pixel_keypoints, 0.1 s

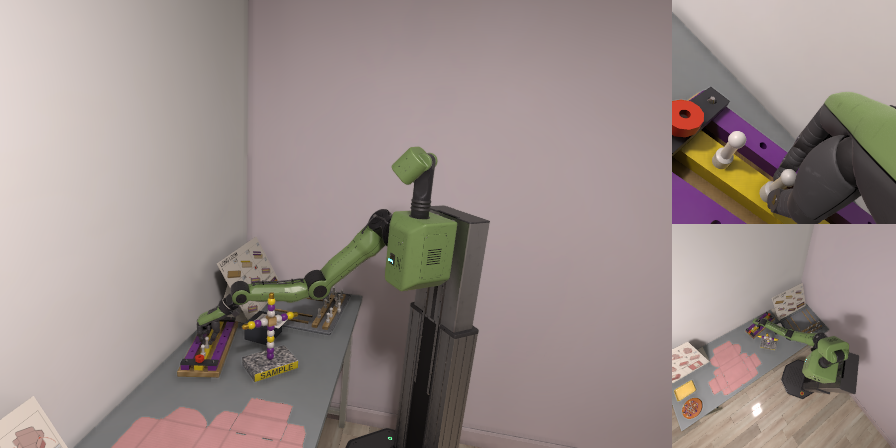R -470 428 1484, -13 96 26, -98 -9 -15, 0, tips 14 36 124, 16 57 126, 6 45 63, -10 43 56. Base. Camera 895, 6 -96 -26

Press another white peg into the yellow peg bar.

R373629500376673501367673500t500497500i500503500r500500500 B500500500
